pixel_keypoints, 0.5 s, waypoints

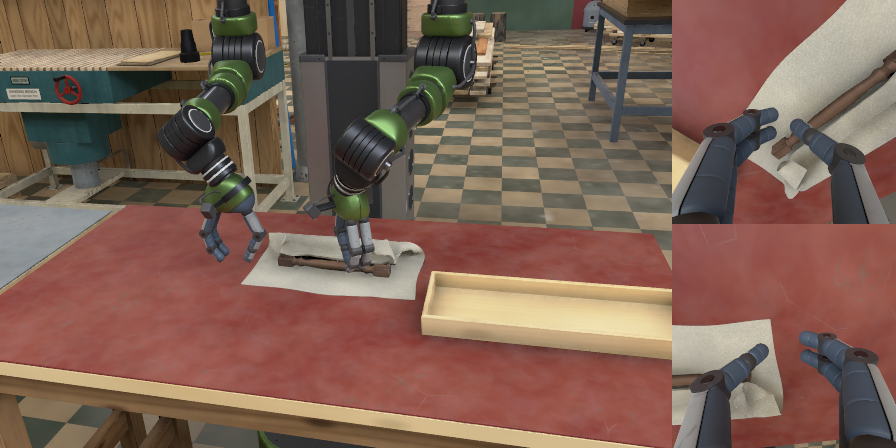R -187 53 1144, 2 91 41, -97 -9 24, 34, tips 0 -26 146, 12 25 146, -12 25 146. L 28 63 1103, 5 91 40, -40 -35 85, 13, tips 0 15 146, 12 -15 146, -12 -15 146. Base. Camera 559, -5 -91 -41

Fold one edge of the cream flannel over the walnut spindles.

R393451500411543501387539499t500500500i500500500m500500500 L491456519494541520495555514t500500500i500500501m500500500 B500500500
